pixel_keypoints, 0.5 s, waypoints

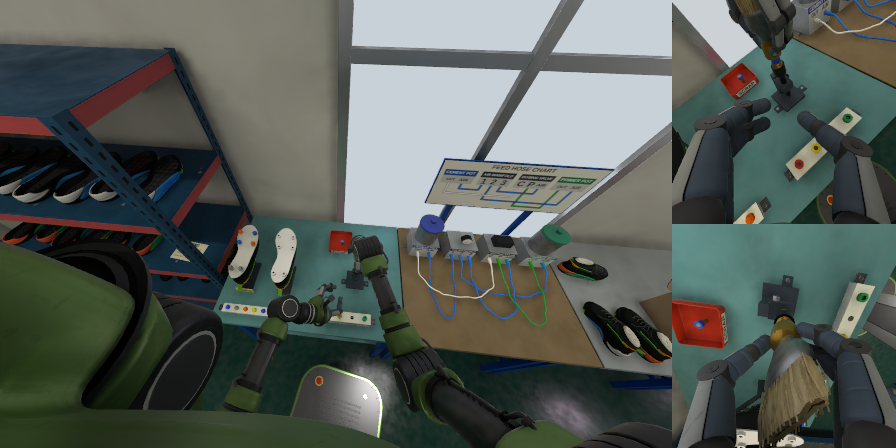R 89 160 917, 1 61 79, 14 78 -61, 25, tips 0 -21 145, 12 21 147, -12 20 146. L -1 260 825, 47 -18 86, 63 76 -18, 29, tips 0 24 146, 12 -22 146, -12 -22 146. Base. Camera 1023, 0 -61 -79

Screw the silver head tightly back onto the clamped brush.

R523534506520552501522563511t500515494i500488496m500488496 L481628500504614499494593501t500500500i500499500m500500500 B500500500
